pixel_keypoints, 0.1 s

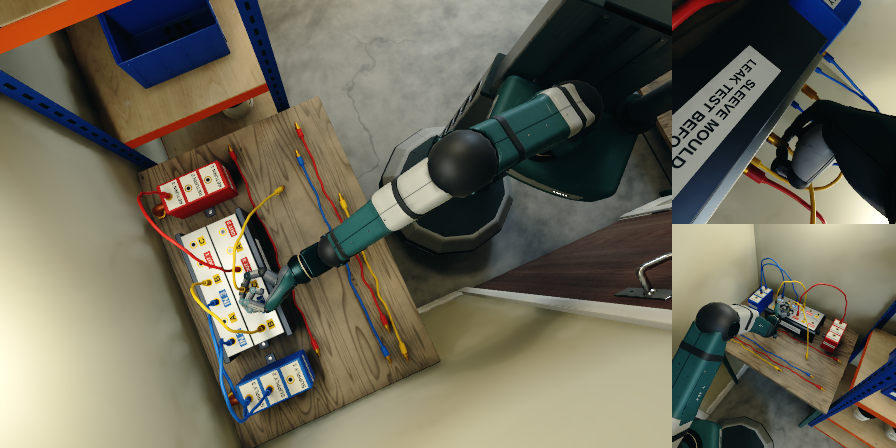R -217 145 891, -98 -11 15, -13 98 -12, 0, tips 17 36 106, 18 57 108, 6 45 63. Base. Camera 1032, -1 -12 -99

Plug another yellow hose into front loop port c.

R455606507404590506403599507t506525483i506475480m500500500 B500500500
